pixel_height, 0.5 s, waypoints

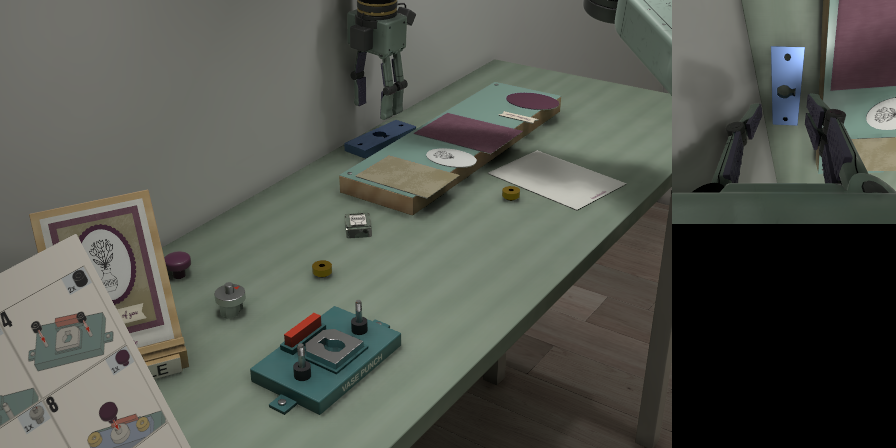R 41 580 1468, -3 100 3, 72 5 -69, 57. Base. Camera 660, -2 48 88, 100 4 0

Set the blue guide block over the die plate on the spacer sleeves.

R381129024497504496500 B500500500
